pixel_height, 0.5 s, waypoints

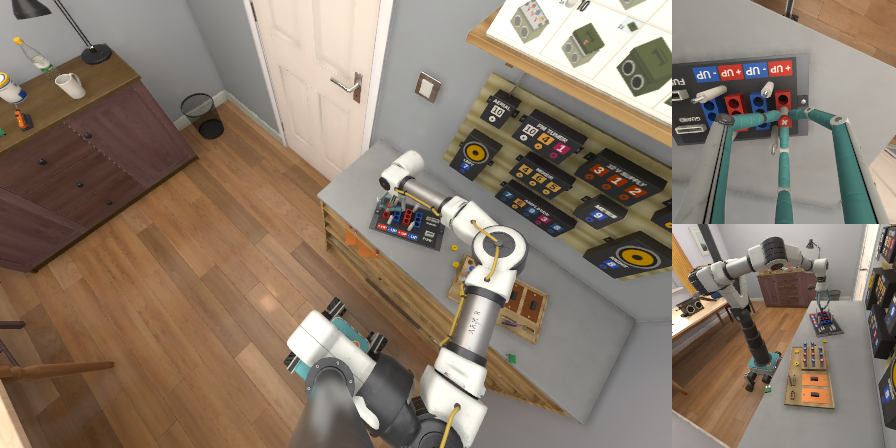R 217 975 505, -2 100 4, -58 -4 81, 12, tips 0 -12 199, 11 6 199, -11 7 199. Base. Camera 1045, 0 92 40, 100 0 0

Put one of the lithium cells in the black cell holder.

R389206067500500500488t500499500i500500501m500500501 B500501500
